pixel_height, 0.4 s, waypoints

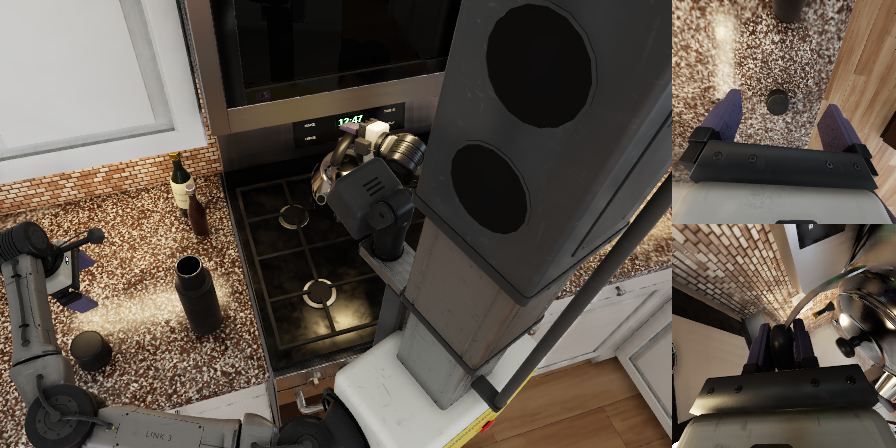R 64 915 975, -76 22 62, -2 93 -36, 24. L -477 978 574, 33 94 11, 31 0 -95, 94. Camera 1271, 3 80 61, 100 -4 0

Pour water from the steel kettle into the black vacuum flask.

R377120342494489504476 L076294260498513509500
